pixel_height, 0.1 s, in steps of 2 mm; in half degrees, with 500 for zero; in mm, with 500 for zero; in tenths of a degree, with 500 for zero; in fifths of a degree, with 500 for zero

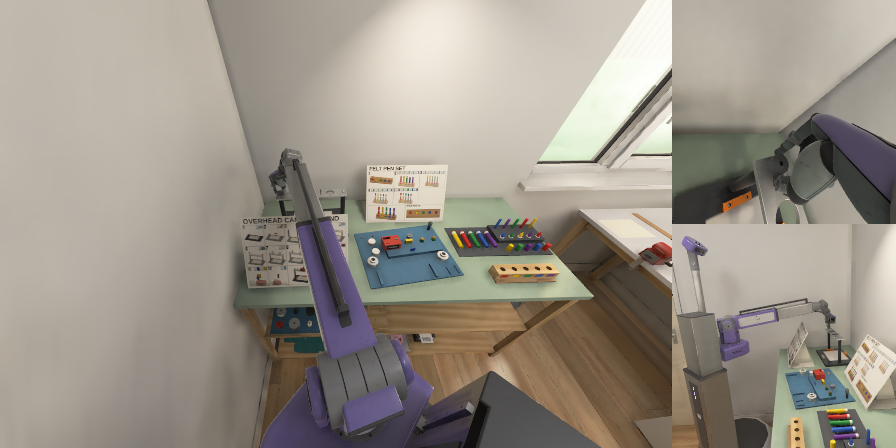R -265 620 870, 0 100 0, -76 0 65, 5, tips 8 29 122, 23 63 123, 7 35 81, -8 30 73, -18 31 64. Base. Head -49 44. Camera 1667, 0 69 72, 100 0 0

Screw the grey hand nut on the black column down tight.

R278191524500500500495t512514495i496485496m500500500r500500500l500500500 B500500500
